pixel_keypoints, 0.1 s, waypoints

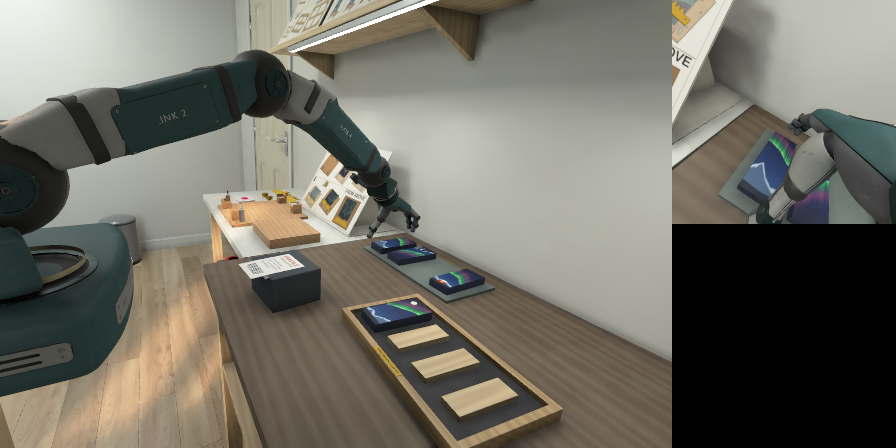R 155 22 997, -13 83 54, 89 -15 44, 96, tips 15 -22 118, 21 116 118, 4 117 119. Base. Camera 381, 3 -95 -30

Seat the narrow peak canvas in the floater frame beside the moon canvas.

R563457503536517503570507503t500500500i500500499m500500500 B500500500
